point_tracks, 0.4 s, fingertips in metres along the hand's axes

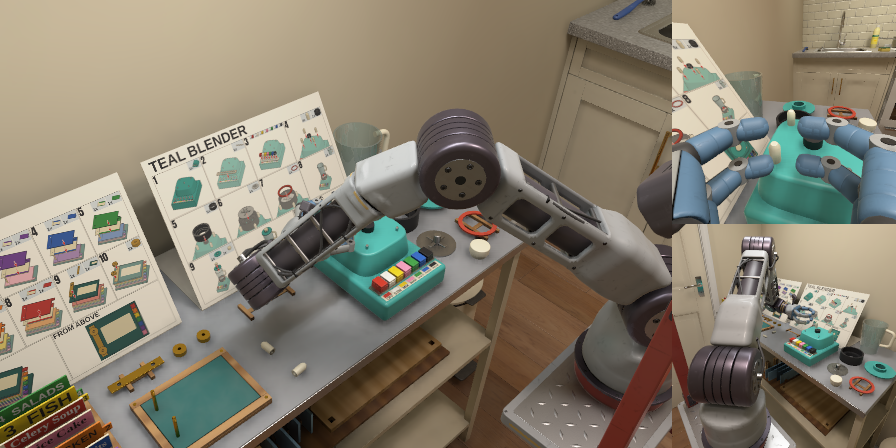R 4 -15 1243, 51 -42 75, 85 35 -38, 23, tips 19 -20 131, 18 19 131, -18 18 129, -18 -17 129. Base. Camera 924, 2 -77 -63
0: (302.4, 242.8, 1.152)
1: (327.3, 211.3, 1.251)
2: (346.5, 219.2, 1.235)
3 thumb: (0.019, -0.020, 0.131)
4 index: (0.018, 0.019, 0.131)
5 middle: (-0.018, 0.018, 0.129)
6 ring: (-0.018, -0.017, 0.129)
base: (0.000, 0.000, 0.000)

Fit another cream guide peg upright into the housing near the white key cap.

0: (297.1, 258.8, 1.083)
1: (316.7, 254.5, 1.201)
2: (336.0, 264.6, 1.184)
3 thumb: (0.019, -0.019, 0.131)
5 middle: (-0.018, 0.018, 0.130)
6 ring: (-0.018, -0.019, 0.130)
